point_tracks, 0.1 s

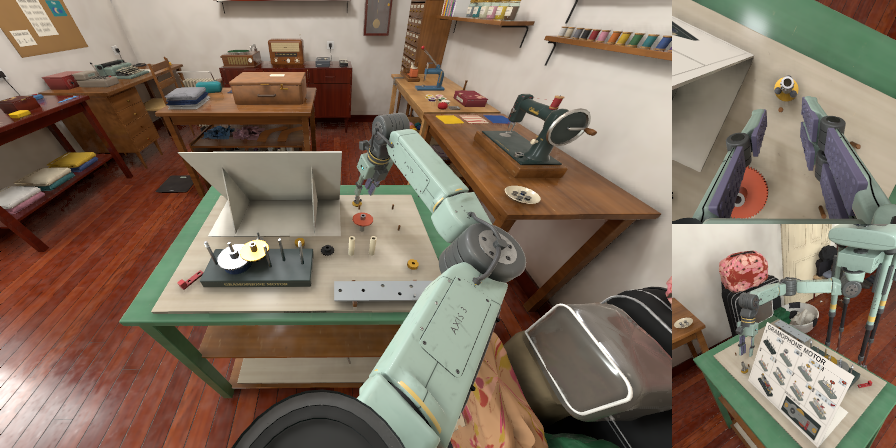R 93 -116 800, -16 46 87, 90 -29 32, 34. Camera 1315, 0 -74 -67
0: (373.9, 163.3, 0.696)
1: (356.1, 190.0, 0.792)
2: (370.1, 186.0, 0.809)

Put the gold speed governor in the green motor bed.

0: (368.7, 158.7, 0.720)
1: (351.9, 185.0, 0.816)
2: (365.7, 181.5, 0.833)
